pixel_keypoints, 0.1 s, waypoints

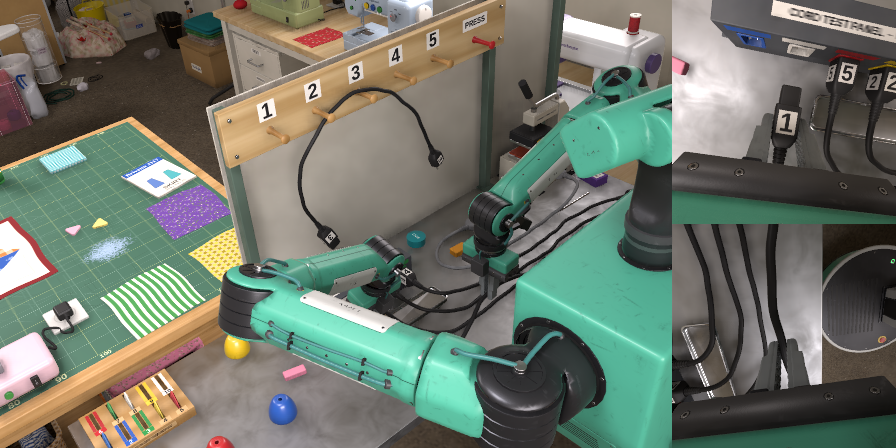R 330 146 1460, 10 80 60, 67 39 -63, 8. L 71 204 1471, -8 66 75, 78 -43 46, 25. Base. Camera 1127, -10 -80 -59

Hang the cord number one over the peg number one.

R650499464643564464652570468 L536580492539633481532641489 B500501500
